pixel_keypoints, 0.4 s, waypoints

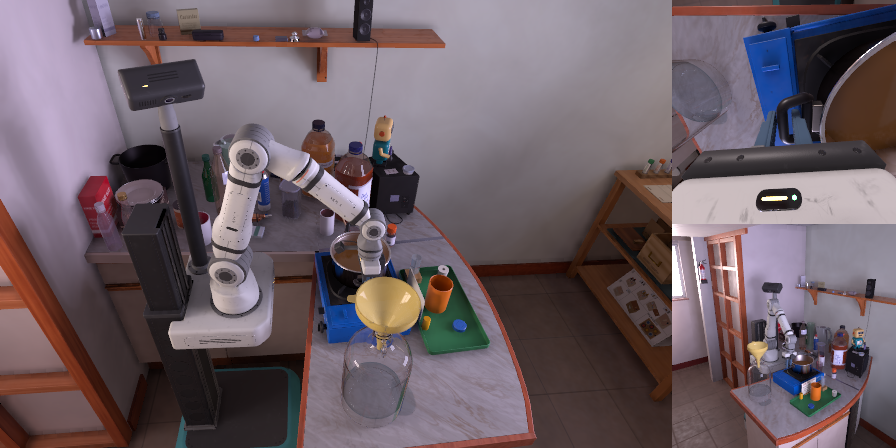R 90 188 1279, -4 84 55, -9 -55 83, 21. Base. Camera 2037, 4 -77 -63

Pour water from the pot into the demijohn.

R531556513 B500500500
